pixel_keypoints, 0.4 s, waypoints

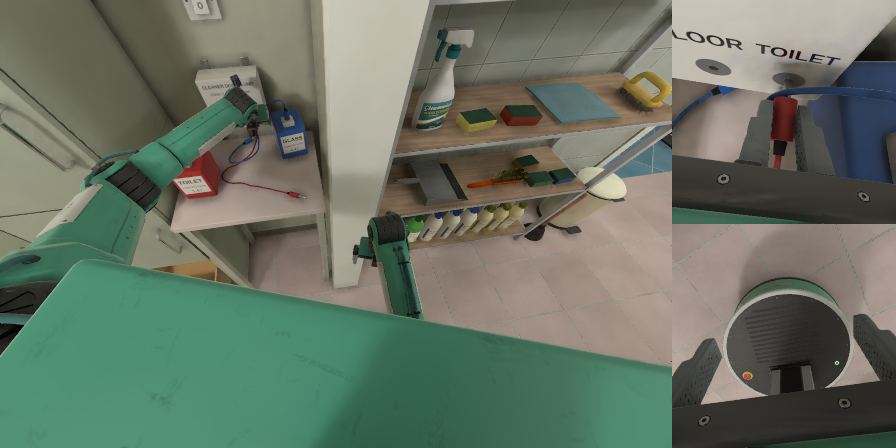R 121 123 742, 0 52 85, 98 15 -9, 110. L -296 -382 879, -11 -20 97, 99 -13 9, 18. Base. Camera 1577, 0 -52 -85

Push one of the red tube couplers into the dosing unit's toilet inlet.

R543532501 L412332509422344506417344508 B500500500
